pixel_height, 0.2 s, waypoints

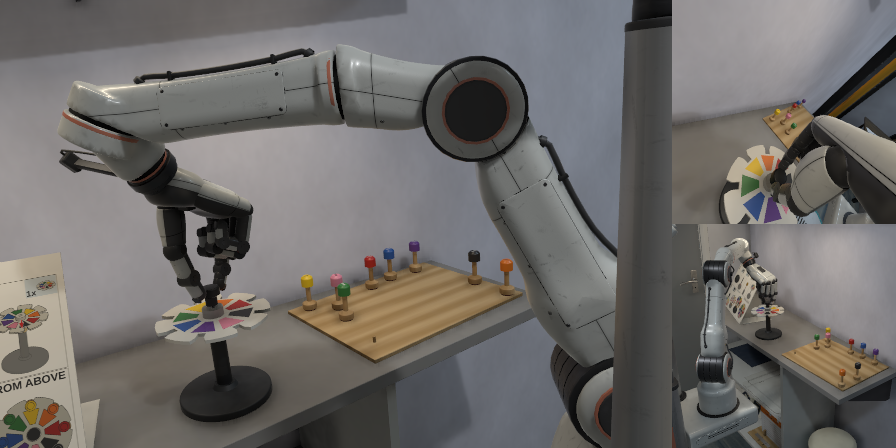R -218 278 776, -2 100 2, 56 -1 83, 10, tips 20 44 176, 22 87 179, 10 64 89, -14 61 80, -31 59 72. Base. Camera 469, -2 26 97, 100 10 0

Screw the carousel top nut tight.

R208284188497526499490t504513497i502488497m500500500r500500500l501500500 B500500500
